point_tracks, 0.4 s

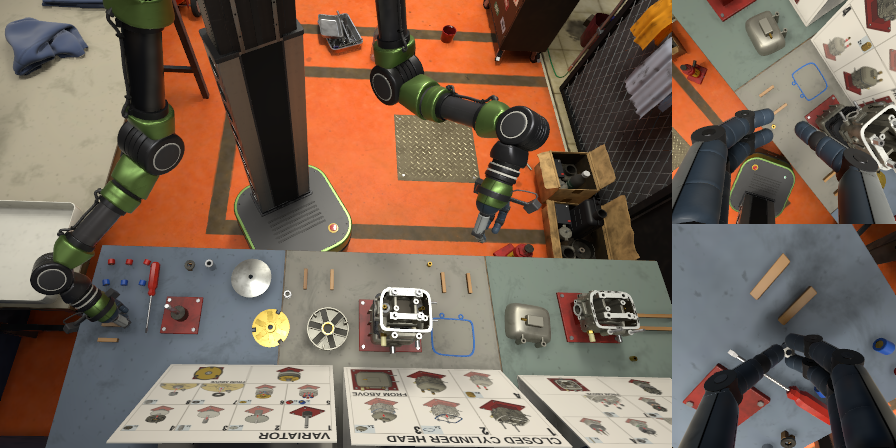R -560 239 1004, -5 41 91, -76 -61 23, 0, tips 0 -8 145, 12 10 146, -12 8 147. L 334 16 849, 14 67 73, -67 61 -43, 21, tips 0 20 146, 12 -18 146, -12 -18 146. Base. Camera 1080, 4 -41 -91
0: (97.5, 304.4, 0.894)
1: (123.6, 316.7, 1.002)
2: (118.9, 311.6, 1.006)
3: (0.000, -0.008, 0.145)
4: (0.012, 0.010, 0.146)
5: (-0.012, 0.008, 0.147)
10: (494.3, 190.6, 0.762)
11: (481.1, 236.0, 0.840)
12: (490.3, 224.7, 0.858)
13: (0.000, 0.020, 0.146)
14: (0.012, -0.018, 0.146)
15: (-0.012, -0.018, 0.146)
base: (0.000, 0.000, 0.000)

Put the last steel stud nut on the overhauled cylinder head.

0: (95.0, 285.9, 0.835)
1: (118.7, 306.3, 0.936)
2: (112.8, 301.7, 0.940)
3: (0.000, -0.001, 0.142)
4: (0.012, 0.004, 0.144)
5: (-0.012, 0.002, 0.145)
10: (494.4, 190.3, 0.762)
11: (481.2, 235.9, 0.840)
12: (490.4, 224.5, 0.858)
13: (0.000, 0.019, 0.145)
15: (-0.012, -0.018, 0.147)
